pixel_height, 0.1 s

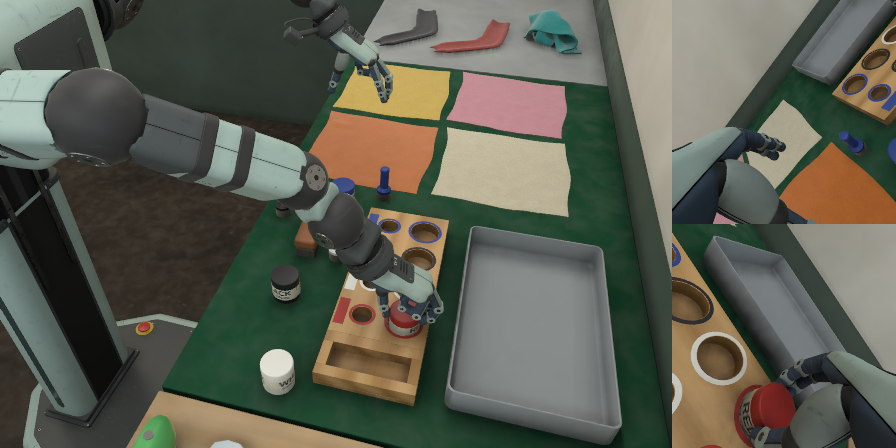R 95 631 527, 0 100 0, 99 0 -11, 38, tips 13 14 104, 20 64 106, 5 64 106, -9 36 47. L 37 500 931, 0 100 0, -96 0 28, 81, tips 13 11 103, 20 -89 104, 5 -89 105, -9 -34 56. Base. Camera 681, 0 66 75, 100 1 0

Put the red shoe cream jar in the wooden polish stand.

R404313048500499500485t501518497i499491499m500491498r500500500 L357091181500500500500t500500500i500500500m500500500r500500500 B500500500
